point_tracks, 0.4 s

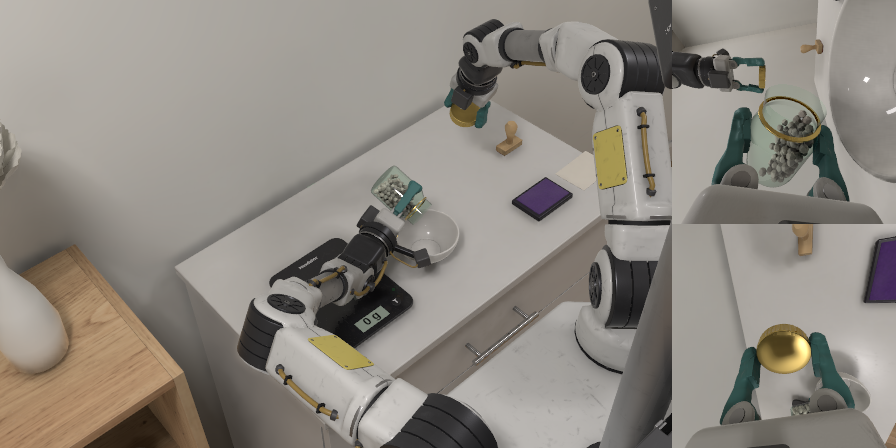R 240 -211 1504, -4 43 90, 77 59 -25, 54. L 125 -42 1450, 53 -67 53, -25 47 84, 68. Camera 1113, -6 -71 -71
0: (477.6, 69.8, 1.396)
1: (449.0, 98.0, 1.513)
2: (481.1, 120.0, 1.494)
10: (371.5, 245.2, 1.387)
11: (397.5, 211.4, 1.487)
12: (413.4, 186.8, 1.413)

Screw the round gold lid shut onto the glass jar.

0: (477.6, 69.8, 1.396)
1: (450.8, 99.2, 1.512)
2: (479.2, 118.7, 1.495)
10: (375.2, 249.1, 1.387)
11: (400.0, 209.1, 1.479)
12: (420.4, 195.1, 1.414)
